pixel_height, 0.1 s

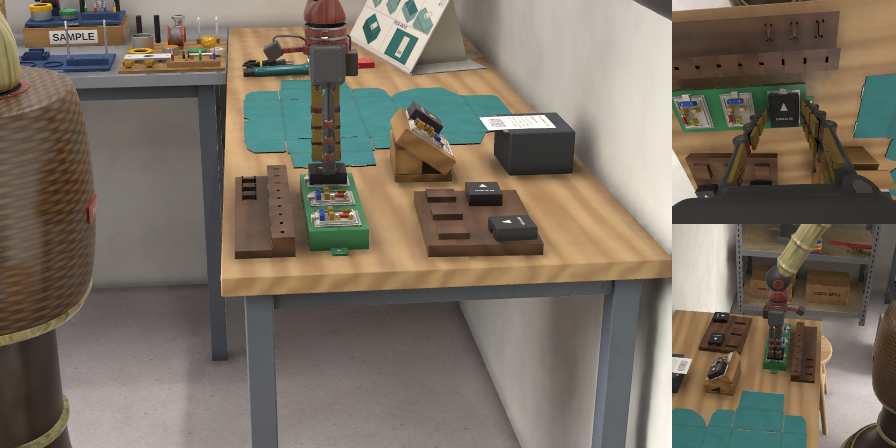R -18 528 1663, 0 100 0, -7 0 100, 56. Base. Camera 603, 0 36 93, 100 1 0

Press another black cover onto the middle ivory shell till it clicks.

R337148088500499500503 B500500500
